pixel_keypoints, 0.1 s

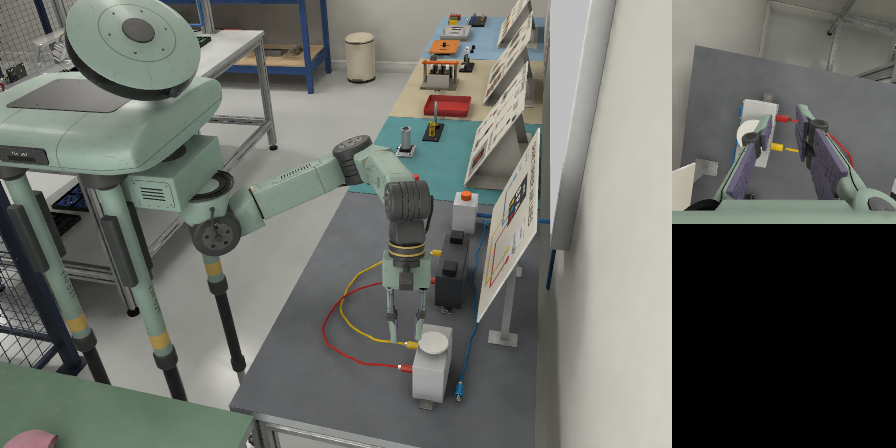R 130 194 1062, 3 95 30, -99 -1 13, 30. Base. Camera 918, -7 -83 -55

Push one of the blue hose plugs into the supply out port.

R592578478603666489576660494
